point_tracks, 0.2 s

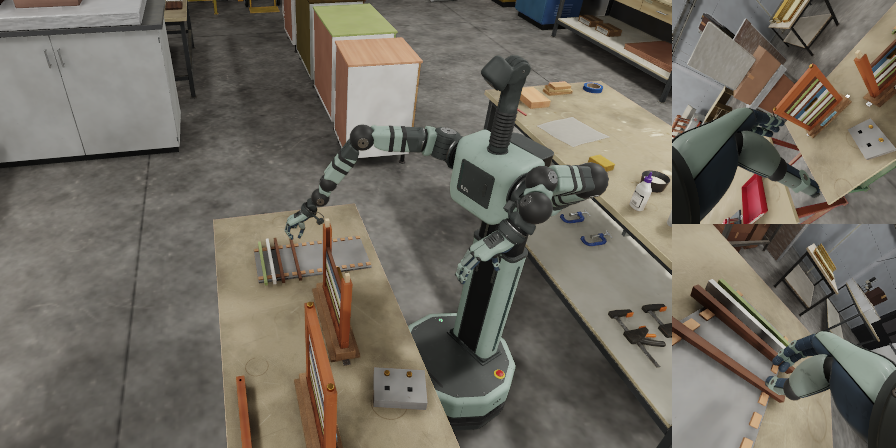R -162 48 2115, -4 80 59, -100 1 -7, 16, tips 13 25 104, 20 53 105, 6 53 106, -8 34 55. L 337 111 1258, -2 79 61, 97 -15 22, 81, tips 13 10 103, 18 -89 104, 3 -89 105, -11 -90 102. Base. Camera 1422, 2 -79 -61
0: (294.1, 210.5, 2.044)
1: (298.9, 235.0, 2.117)
2: (290.0, 235.2, 2.114)
3: (0.013, 0.025, 0.104)
4: (0.020, 0.053, 0.105)
5: (0.006, 0.053, 0.106)
6: (-0.008, 0.034, 0.055)
10: (486.9, 230.1, 1.185)
11: (496.2, 266.4, 1.269)
12: (457.8, 273.3, 1.247)
13: (0.013, 0.010, 0.103)
14: (0.018, -0.089, 0.104)
15: (0.003, -0.089, 0.105)
16: (-0.011, -0.090, 0.102)
base: (0.000, 0.000, 0.000)

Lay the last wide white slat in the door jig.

0: (292.5, 211.3, 2.049)
1: (297.6, 235.8, 2.122)
2: (288.6, 236.0, 2.119)
3: (0.012, 0.026, 0.104)
6: (-0.008, 0.034, 0.054)
10: (481.7, 229.1, 1.188)
11: (491.8, 265.3, 1.271)
12: (453.3, 272.4, 1.250)
base: (0.023, -0.038, 0.063)
